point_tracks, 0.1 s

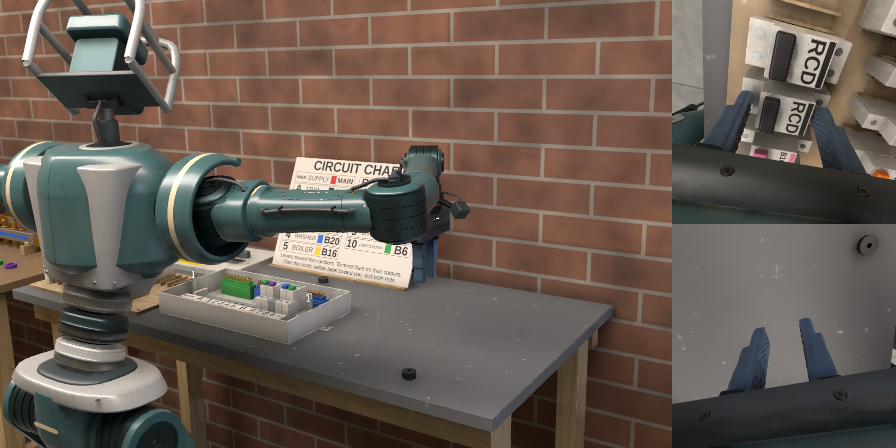R 166 92 1451, 3 97 23, -58 20 -79, 30. L -590 91 1898, 3 97 22, 58 -20 79, 58. Base. Camera 569, -3 -97 -23
0: (423.7, 209.3, 1.424)
1: (430.6, 269.0, 1.471)
2: (417.6, 275.8, 1.431)
10: (88.1, 212.2, 1.871)
11: (106.1, 256.7, 1.929)
12: (79.5, 264.2, 1.867)
base: (0.000, 0.000, 0.000)

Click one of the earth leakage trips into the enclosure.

0: (423.7, 209.4, 1.424)
1: (430.7, 269.0, 1.471)
2: (417.6, 275.8, 1.431)
10: (88.3, 214.7, 1.872)
11: (102.5, 260.0, 1.921)
12: (83.8, 265.5, 1.877)
